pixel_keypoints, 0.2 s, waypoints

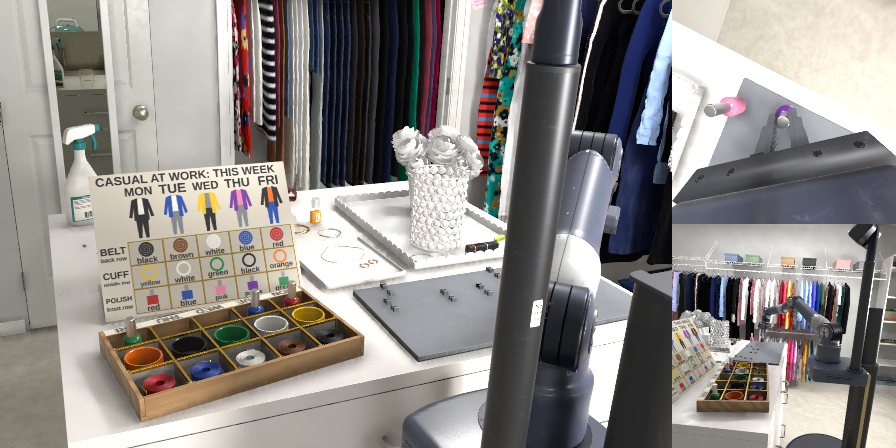R 592 61 1652, 10 81 58, 91 17 -38, 16. Base. Camera 1592, 3 -94 -34

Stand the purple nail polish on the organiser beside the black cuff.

R755461495746523494754525497 B500500500
